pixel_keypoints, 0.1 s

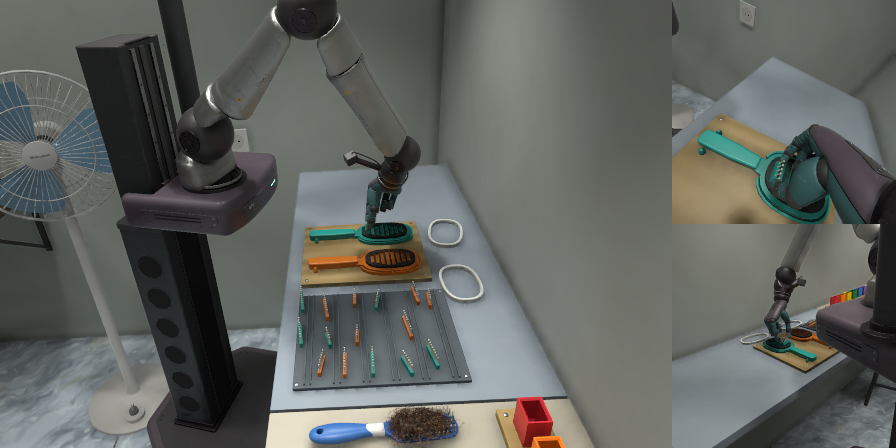R 81 -8 1216, -20 90 39, 0 -40 92, 14, tips 15 26 124, 15 66 125, 6 43 73, -10 40 64, -22 39 59. Base. Camera 647, -6 -87 -49

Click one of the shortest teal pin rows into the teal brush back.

R544426502533497505532490500t500503500i500498500m500500500r500500500l500500500 B500500500
